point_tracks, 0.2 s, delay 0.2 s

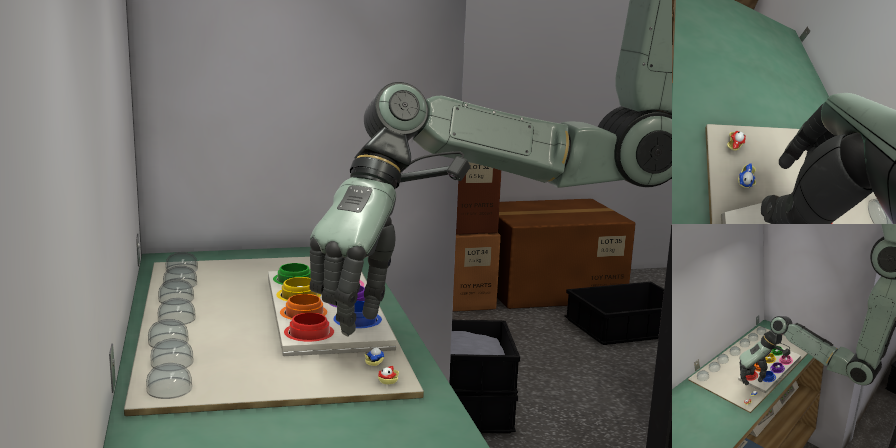R 29 111 1064, -1 96 28, -51 23 -83, 21, tips 19 28 149, 20 84 151, 8 52 89, -13 49 79. Base. Camera 464, 1 -96 -27
0: (360.0, 219.5, 1.031)
1: (366.4, 307.3, 1.081)
2: (350.2, 317.9, 1.047)
3: (0.019, 0.028, 0.149)
4: (0.020, 0.084, 0.151)
5: (0.008, 0.052, 0.089)
6: (-0.013, 0.049, 0.079)
base: (0.000, 0.000, 0.000)

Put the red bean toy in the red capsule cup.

0: (382.3, 233.8, 0.978)
1: (386.1, 325.4, 1.028)
2: (375.0, 338.0, 0.991)
4: (0.020, 0.084, 0.150)
